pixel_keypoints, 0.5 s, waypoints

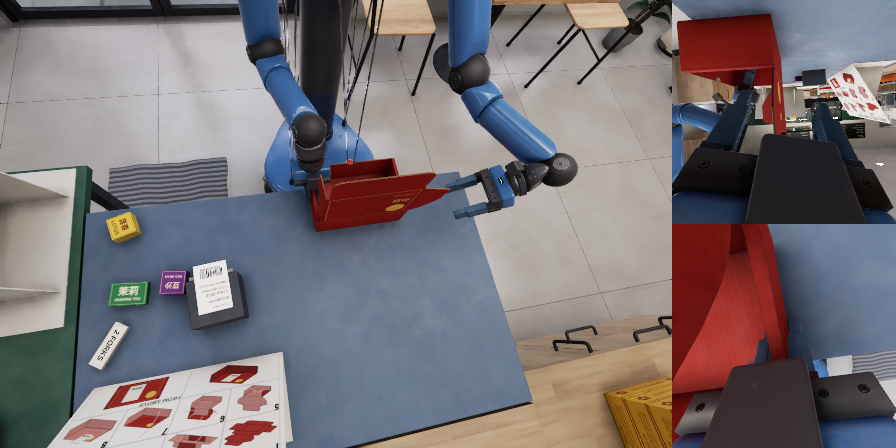R -68 -74 885, -4 63 78, -98 13 -16, 13. L 297 -58 779, -89 28 35, 7 86 -51, 70. Base. Camera 843, 11 -31 -94

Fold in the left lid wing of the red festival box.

R474411502479460501471461502 L665474520619513498610461465
